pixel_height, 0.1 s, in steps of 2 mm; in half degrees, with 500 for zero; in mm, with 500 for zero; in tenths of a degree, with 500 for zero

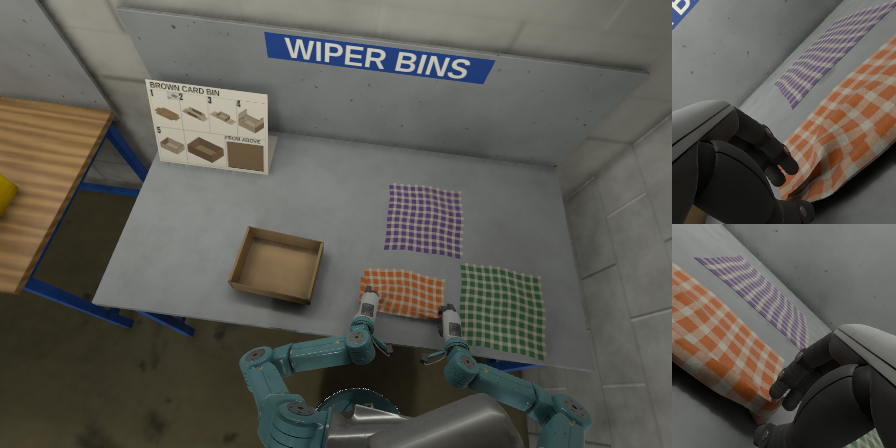R 385 1127 228, 6 95 30, 20 -30 93, 25, tips 15 27 125, 21 67 125, 4 67 125. L 156 1128 278, 6 95 30, -20 31 -93, 25, tips 15 -27 124, 21 -67 125, 4 -67 125. Base. Camera 1978, 4 90 44, 100 -5 0

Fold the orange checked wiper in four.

R441320430500500500507t500496500i500503500m500504500 L368303429500500500508t500505500i500496500m500496500 B500500500
